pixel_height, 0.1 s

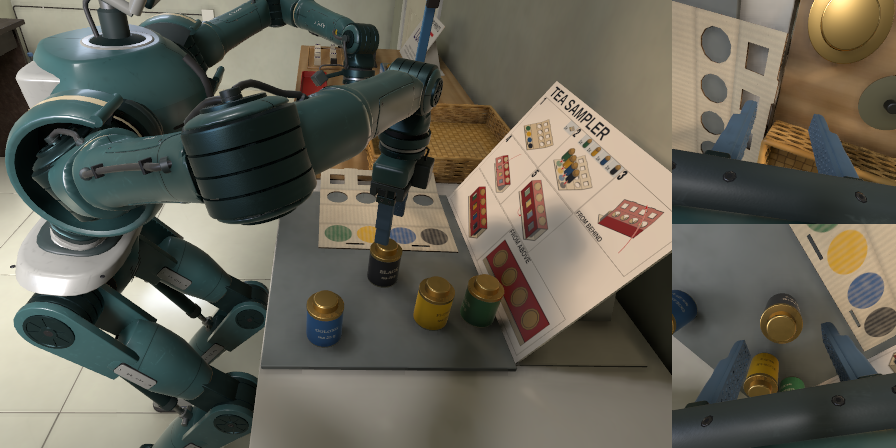R 104 398 556, 0 100 -1, 38 1 92, 72. L 62 438 908, 0 97 -24, -2 24 97, 53. Base. Camera 519, 3 59 81, 100 -5 0

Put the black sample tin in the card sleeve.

R391224115500502500500 L353143074499500500465
